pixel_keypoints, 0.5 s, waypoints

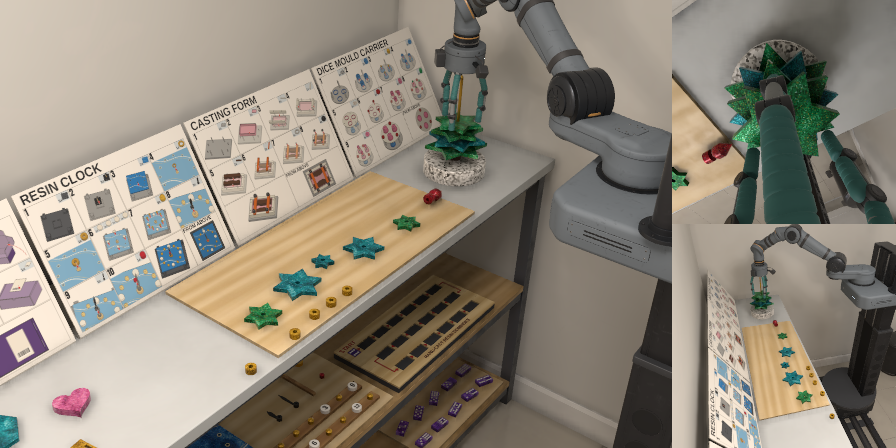R 311 -268 2210, -1 85 52, 43 -47 77, 87. Base. Camera 1075, 1 -85 -52

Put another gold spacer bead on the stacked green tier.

R625267495614344496627323493 B500500500
